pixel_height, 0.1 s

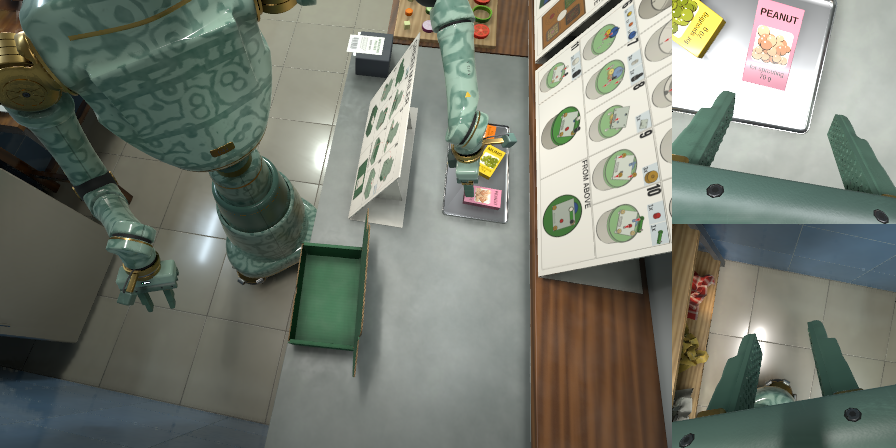R -447 852 144, -8 89 -45, -97 -18 -19, 38. L 307 837 452, 32 95 -5, -20 1 -98, 74. Base. Camera 975, -4 93 37, 100 4 0

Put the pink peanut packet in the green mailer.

R160303123 L466182090499497499500 B500500500
